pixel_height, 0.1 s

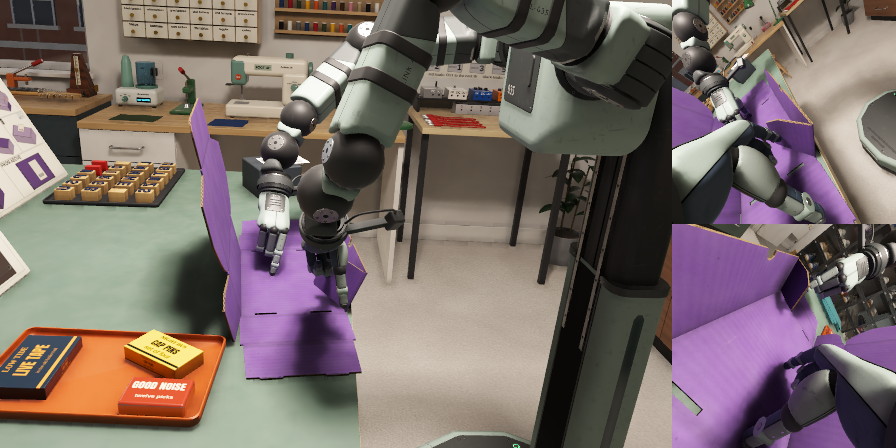R -93 430 931, -15 99 -4, 13 -3 -99, 58, tips 13 -11 103, 13 83 106, 5 37 62, -8 34 56. L 17 387 754, 17 98 1, 24 -4 -97, 61, tips 13 10 103, 12 -90 103, 5 -37 63, -8 -34 56. Base. Camera 442, 2 36 93, 100 -5 0

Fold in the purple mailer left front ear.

R273264001500500499485t503511503i502492501m500500500r500500500 L327297060496500515501t500499501i500500500m500500500r500500500 B500500500
